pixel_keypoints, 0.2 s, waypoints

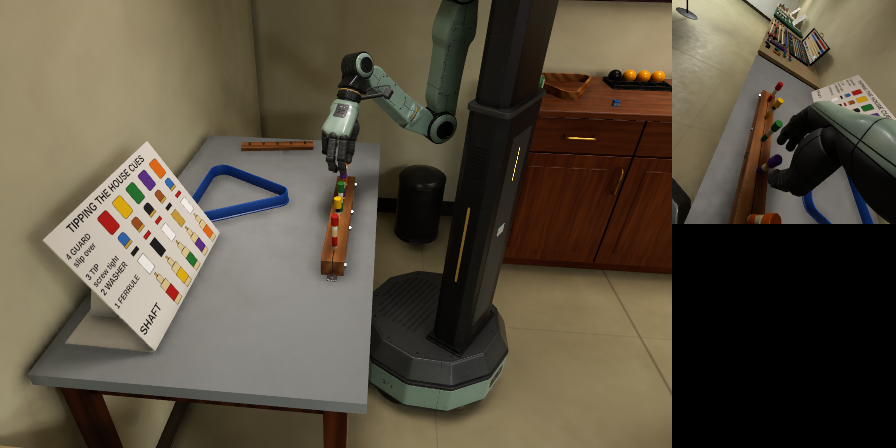R 21 -168 1354, -1 83 55, -42 50 -76, 45, tips 19 24 149, 31 88 150, 8 87 149, -14 50 75. Base. Camera 767, 1 -83 -55

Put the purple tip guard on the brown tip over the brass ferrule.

R507338494512393496501409491t500496500i500504500m500505500r500498504 B500500500
